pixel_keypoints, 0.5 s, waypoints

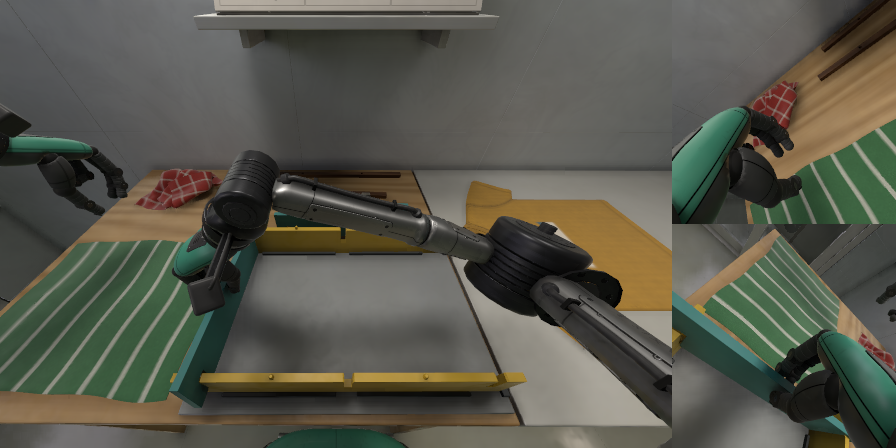R -181 104 370, 5 65 76, -100 2 5, 5, tips 15 35 125, 24 55 125, 6 55 125, -10 43 56, -22 42 51. L -404 -43 394, 0 71 71, -1 71 -71, 30, tips 15 -24 125, 24 -69 125, 6 -69 126, -10 -40 66, -21 -39 59. Base. Head 0 31. Camera 1200, 0 -70 -71

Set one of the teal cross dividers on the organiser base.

R352541521397600518386600517t504521493i498490496m500491496r500499500l501500500 L208360498261475504280450494t500501500r500500500l500500500 B500500500 E500499
